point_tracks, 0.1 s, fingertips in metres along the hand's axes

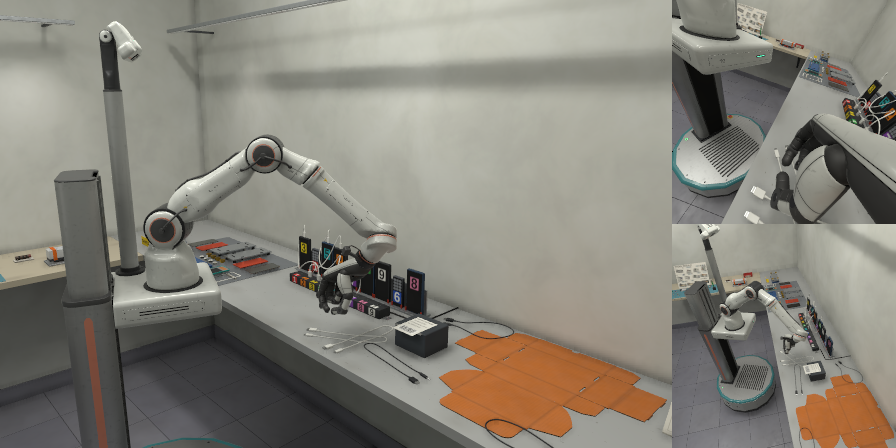R -17 277 1661, -20 98 -3, -62 -10 78, 2, tips 24 49 154, 26 84 157, 9 62 105, -14 57 94, -30 55 85. Base. Camera 1538, -1 -97 -24
0: (337.3, 274.9, 1.665)
1: (331.9, 314.2, 1.652)
2: (327.4, 312.5, 1.670)
3 thumb: (0.024, 0.049, 0.154)
4 index: (0.026, 0.084, 0.157)
5 middle: (0.009, 0.062, 0.105)
6 ring: (-0.014, 0.057, 0.094)
7 little: (-0.030, 0.055, 0.085)
base: (0.000, 0.000, 0.000)

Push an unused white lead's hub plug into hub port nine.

0: (337.4, 275.0, 1.664)
1: (331.9, 314.3, 1.652)
2: (327.4, 312.6, 1.669)
3 thumb: (0.024, 0.049, 0.155)
4 index: (0.025, 0.083, 0.157)
5 middle: (0.009, 0.062, 0.104)
6 ring: (-0.014, 0.057, 0.093)
base: (0.010, -0.026, 0.000)
